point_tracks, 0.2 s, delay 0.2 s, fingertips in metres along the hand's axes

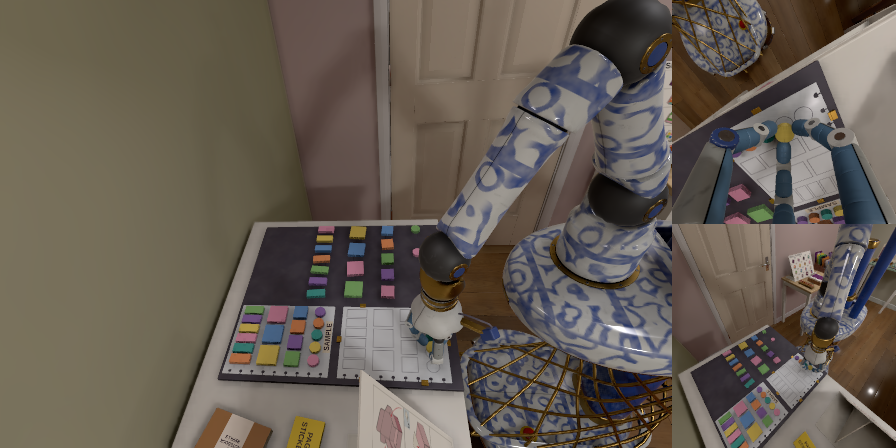R 186 231 723, 11 73 67, -90 36 -25, 20, tips 0 -18 146, 17 9 147, -15 9 146. Base. Camera 715, -11 -73 -68
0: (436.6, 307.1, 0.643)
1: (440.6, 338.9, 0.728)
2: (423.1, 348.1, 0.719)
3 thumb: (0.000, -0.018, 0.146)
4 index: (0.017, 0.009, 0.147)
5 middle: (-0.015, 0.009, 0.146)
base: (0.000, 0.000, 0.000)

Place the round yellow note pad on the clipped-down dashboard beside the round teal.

0: (436.9, 308.4, 0.645)
1: (439.8, 340.3, 0.730)
2: (424.1, 348.5, 0.721)
3 thumb: (0.000, -0.017, 0.146)
4 index: (0.014, 0.008, 0.146)
5 middle: (-0.014, 0.008, 0.146)
